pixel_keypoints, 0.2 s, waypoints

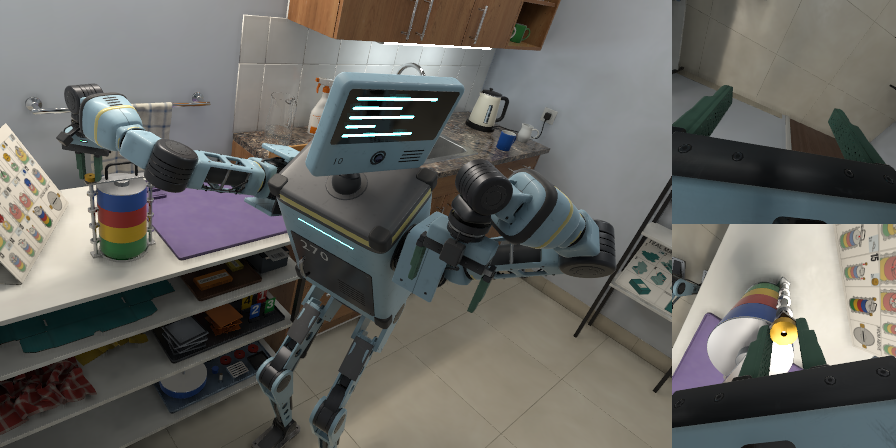R -652 -130 1270, -20 84 50, -98 -15 -13, 28. L 194 116 866, -20 84 50, 80 43 -41, 110. Base. Camera 921, 20 -84 -50

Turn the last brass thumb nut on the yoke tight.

R253363500258428496253425505 L627512501638621501574568501 B499500500
